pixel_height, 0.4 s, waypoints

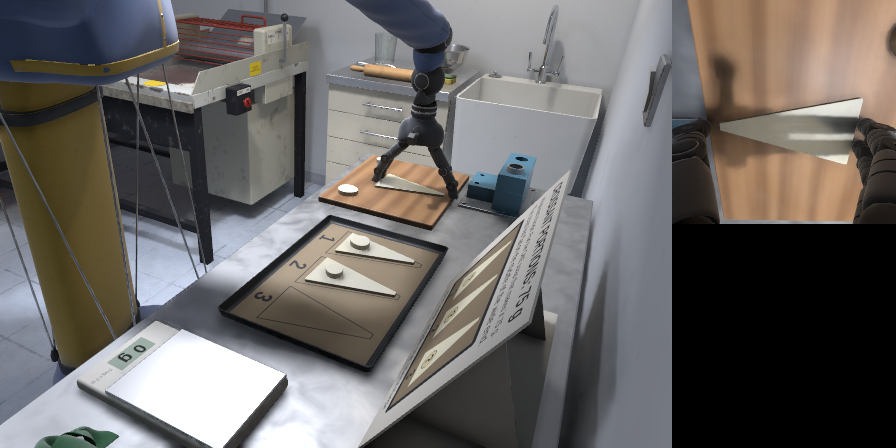R 222 519 1199, 0 100 0, -88 0 48, 152, tips 0 -101 171, 15 100 172, -15 100 173. Camera 549, 2 47 88, 100 -4 0

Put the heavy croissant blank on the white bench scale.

R424186028500500500500t500500499i500500500m500500500
